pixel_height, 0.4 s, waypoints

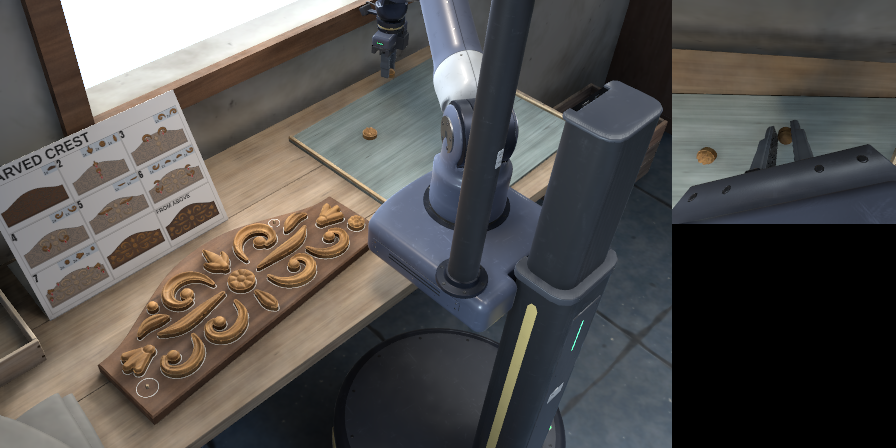R 137 1054 1629, 0 100 1, 47 -1 88, 21. Base. Camera 1136, 0 70 71, 100 0 0

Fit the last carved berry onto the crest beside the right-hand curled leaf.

R362098082499521500479 B500500500
